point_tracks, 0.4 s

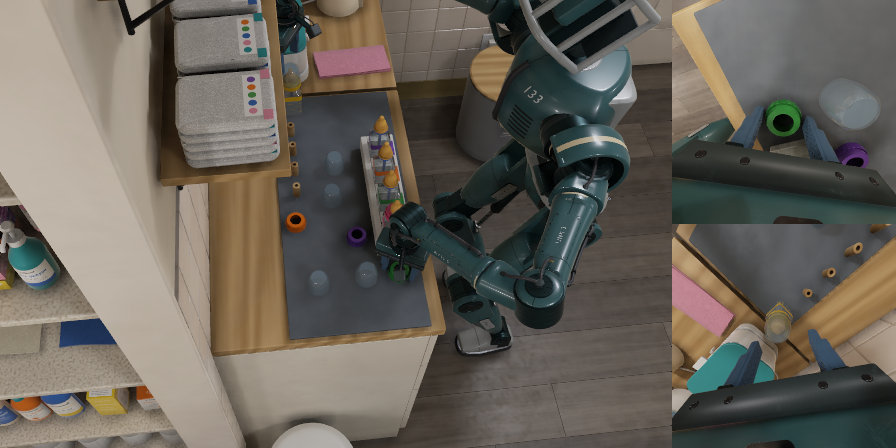R -116 -395 1653, -1 52 85, -40 78 -48, 66. L 142 103 1562, -1 52 85, -92 -35 20, 56. Base. Camera 2290, 1 -52 -85
0: (283.6, 18.1, 1.550)
1: (294.0, 45.2, 1.673)
2: (278.2, 69.1, 1.632)
10: (403.4, 242.0, 1.460)
11: (382.6, 262.6, 1.570)
12: (414.0, 274.7, 1.555)
base: (0.000, 0.000, 0.000)

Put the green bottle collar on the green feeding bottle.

0: (283.4, 18.0, 1.550)
1: (293.9, 45.2, 1.673)
2: (278.1, 69.1, 1.632)
10: (403.5, 242.8, 1.462)
11: (386.1, 264.6, 1.570)
12: (410.4, 274.0, 1.559)
